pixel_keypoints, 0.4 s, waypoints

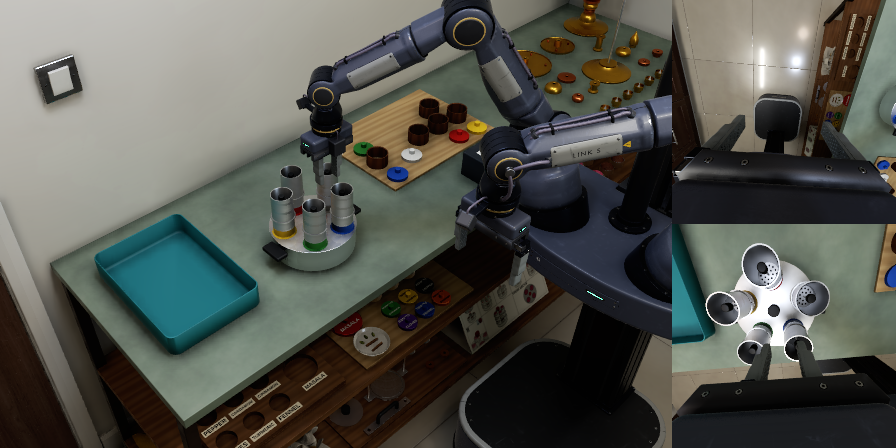R -18 -110 1622, 2 75 66, 76 -44 48, 36. L 263 61 1260, 2 75 66, -66 -48 57, 110. Base. Camera 2011, -2 -75 -66

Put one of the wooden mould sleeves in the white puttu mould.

R513330546501403544524388543 L658472500621523500679581500 B500500500
